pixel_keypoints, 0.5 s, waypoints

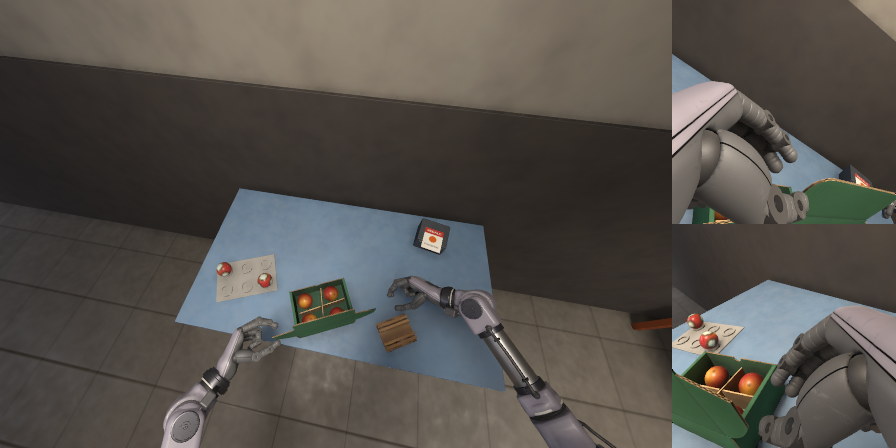R 182 234 741, -68 58 44, -38 -80 47, 26, tips 15 26 125, 22 68 125, 5 67 125, -11 40 66, -27 38 60. L -159 284 619, 91 -9 41, 30 83 -48, 26, tips 15 -26 124, 22 -68 125, 5 -67 126, -11 -40 66, -27 -38 60. Base. Head -12 60. Camera 978, 0 -50 -87

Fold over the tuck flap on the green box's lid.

R591584500563625497553600503t500500500i500500500m500501500r500500500l500500500 L407668539456662538454642528t500495500i500507500m500506500r500500500l500500500 B500500500
